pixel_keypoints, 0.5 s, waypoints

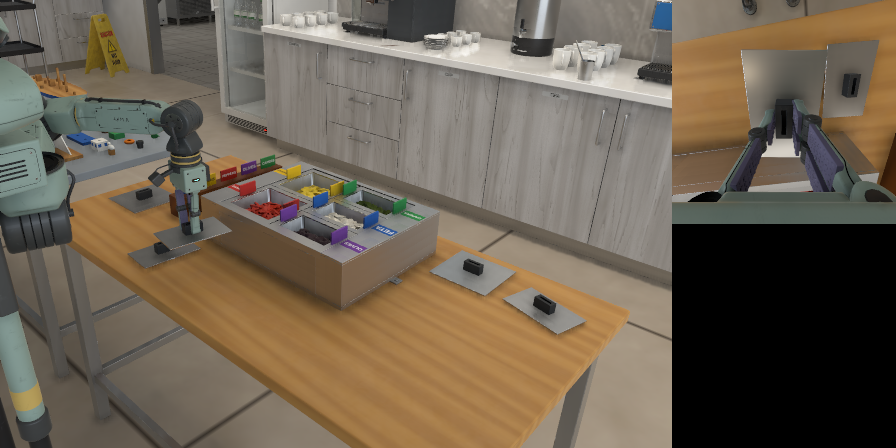R -329 -2 1386, -2 90 44, -61 -36 70, 20. Base. Camera 750, 2 -90 -44

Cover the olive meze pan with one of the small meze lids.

R395381477398459482397454475
